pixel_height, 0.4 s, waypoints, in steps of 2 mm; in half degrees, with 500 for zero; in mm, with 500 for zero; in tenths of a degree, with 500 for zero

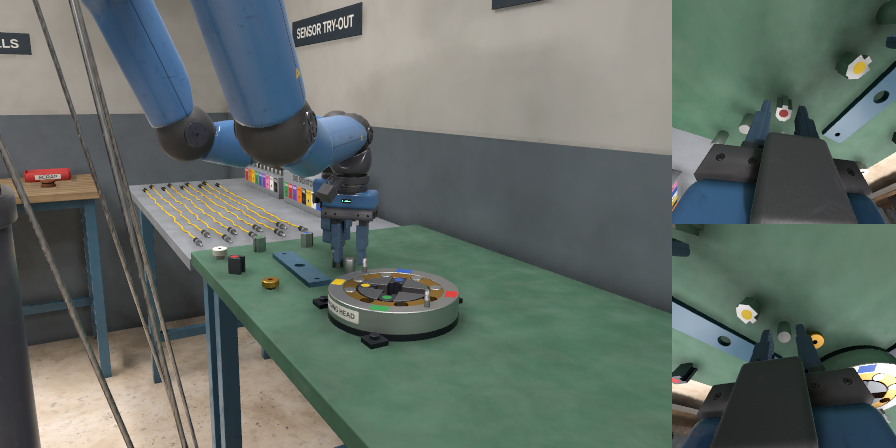R 27 290 993, 0 100 0, 95 0 -30, 34. L 2 290 1145, 0 100 -1, -72 -1 -69, 36. Base. Camera 1188, 0 23 97, 100 0 0

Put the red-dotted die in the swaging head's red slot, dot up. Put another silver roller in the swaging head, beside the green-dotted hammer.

R349256448500500500466 L336235448500500500464 B500500500
